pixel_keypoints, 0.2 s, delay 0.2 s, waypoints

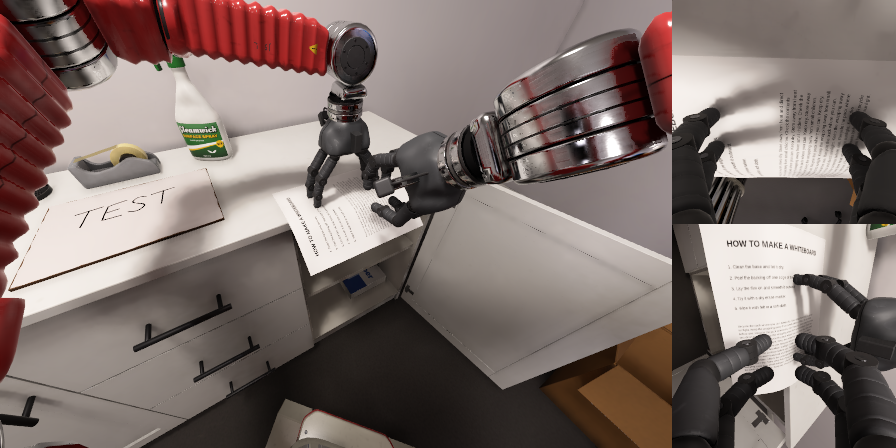R 78 -53 375, -34 8 94, -34 -94 -5, 21, tips 18 -19 146, 18 19 147, -18 19 147, -18 -19 146. L 15 -80 492, 0 72 70, 88 -33 34, 124, tips 18 71 147, 18 -69 147, -18 -70 147, -18 70 147. Head 16 44. Camera 1119, 0 -72 -70

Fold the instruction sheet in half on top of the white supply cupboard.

R575430625536474589528438589t500500500i500500500m500500500r500500500 L507366508534434508475462504t500500500i500498499m500501500r500500501
